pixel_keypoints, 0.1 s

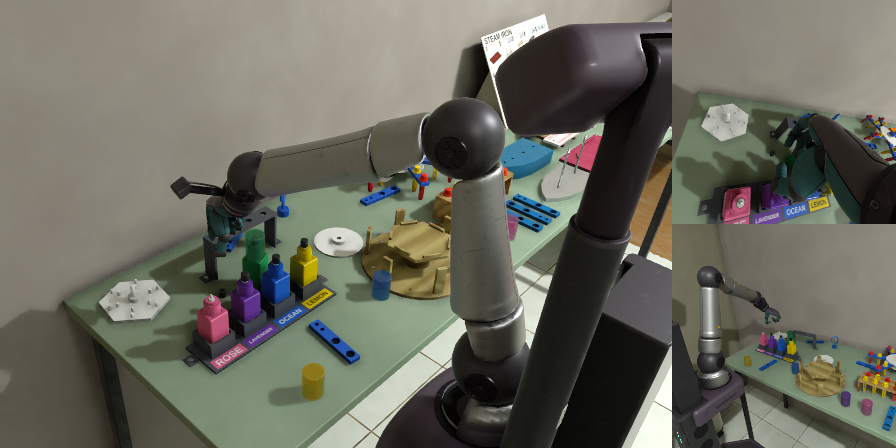R -222 42 1170, -20 85 49, -32 -53 78, 14, tips 17 26 106, 17 67 108, 6 43 74, -10 40 66, -21 39 59. Base. Camera 880, 5 -83 -56

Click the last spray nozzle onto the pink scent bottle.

R388444506376530515382517512t500500500i500500500m500500500r500500500l499500500
